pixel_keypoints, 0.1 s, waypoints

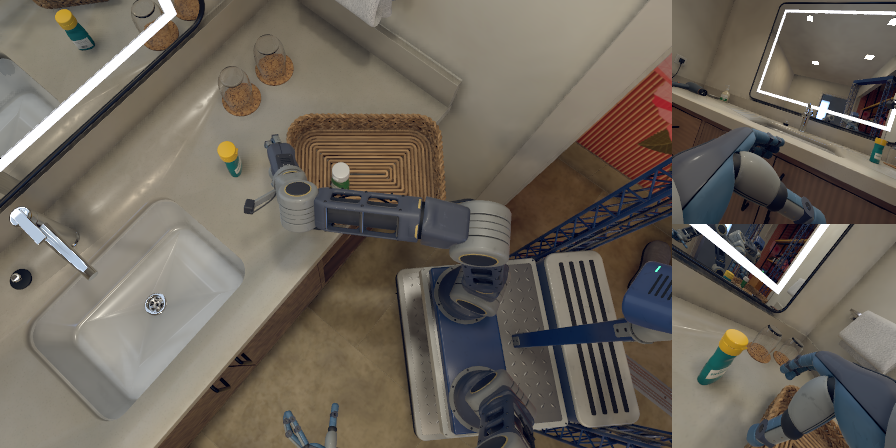R -136 -130 1024, -25 3 97, -12 -99 0, 70, tips 13 -2 104, 20 81 106, 6 81 106, -8 34 55. L -50 392 986, -20 -85 48, 95 -5 30, 81, tips 13 10 103, 18 -89 104, 3 -89 105, -11 -90 102. Camera 1934, 0 -28 -96

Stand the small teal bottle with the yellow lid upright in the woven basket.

R447393508433440501432374504t500500500i500501500m500501500r500500501 L486866499498773500452786499
